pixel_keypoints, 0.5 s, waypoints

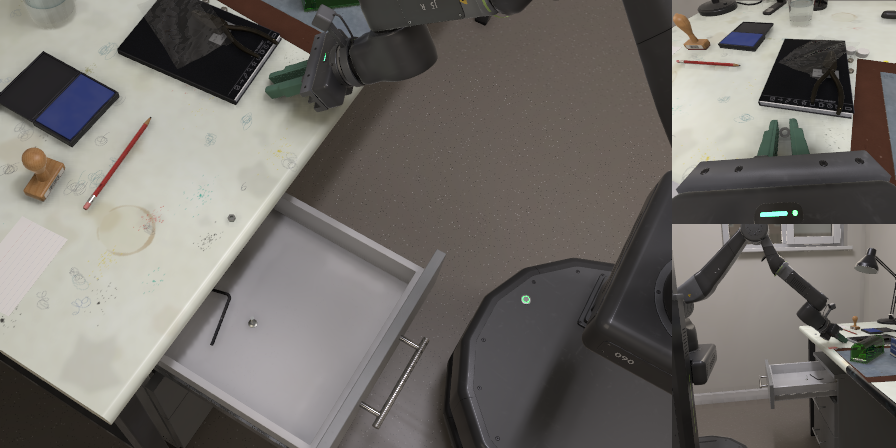R -90 -212 1207, -82 13 56, 19 -86 47, 15. Camera 1243, 5 -47 -88

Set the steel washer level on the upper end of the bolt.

R505257492438298494443275492
